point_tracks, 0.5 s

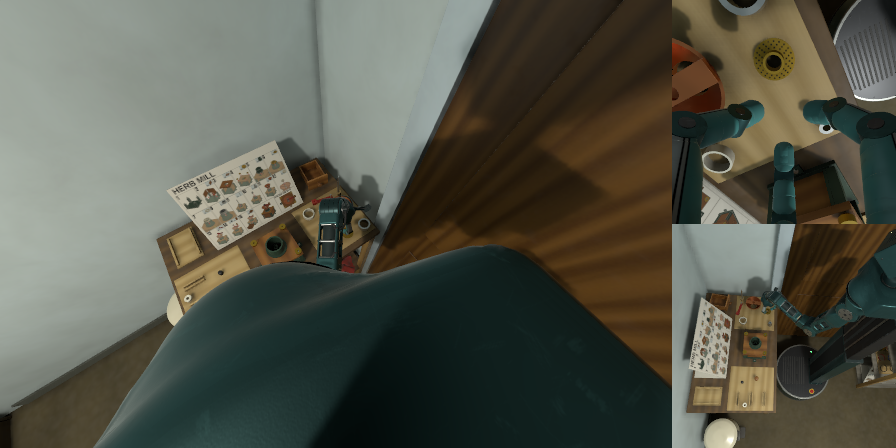R 18 5 881, 0 45 89, -43 81 -41, 38, tips 0 -28 152, 23 14 152, -24 14 153. Base. Camera 1702, 0 -45 -89
0: (340.5, 208.8, 0.774)
1: (342.7, 218.4, 0.893)
2: (336.6, 230.4, 0.869)
3: (0.000, -0.028, 0.152)
4: (0.023, 0.014, 0.152)
5: (-0.024, 0.014, 0.153)
base: (0.000, 0.000, 0.000)

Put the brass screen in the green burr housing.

0: (348.7, 212.4, 0.819)
1: (350.0, 220.8, 0.939)
2: (344.3, 232.4, 0.915)
4: (0.024, 0.013, 0.152)
